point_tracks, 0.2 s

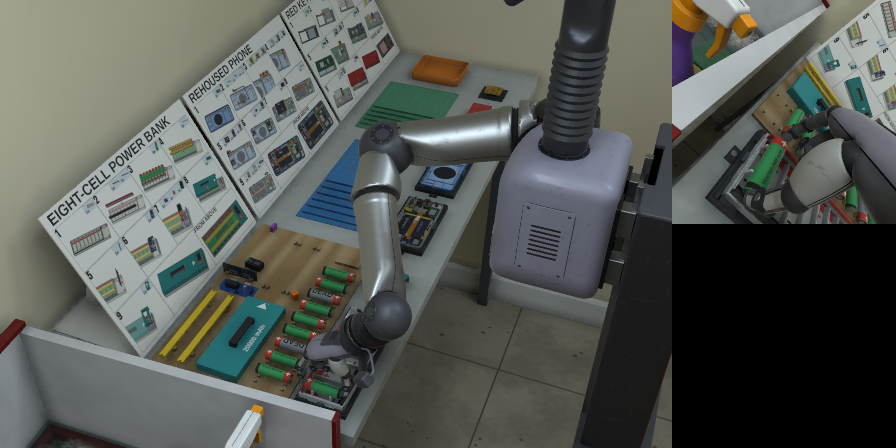R -19 256 1348, 0 79 61, -92 -25 32, 40, tips 13 4 105, 13 74 105, 5 38 52, -9 36 47. Base. Camera 1065, -1 -79 -61
0: (322.4, 329.2, 1.275)
1: (340.2, 388.4, 1.338)
2: (306.2, 377.0, 1.357)
3: (0.013, 0.004, 0.105)
4: (0.013, 0.074, 0.105)
5: (0.005, 0.038, 0.052)
6: (-0.009, 0.036, 0.047)
base: (0.000, 0.000, 0.000)

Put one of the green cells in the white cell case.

0: (322.7, 331.1, 1.277)
1: (336.2, 388.7, 1.343)
2: (310.2, 379.9, 1.358)
3: (0.013, 0.006, 0.105)
4: (0.013, 0.072, 0.105)
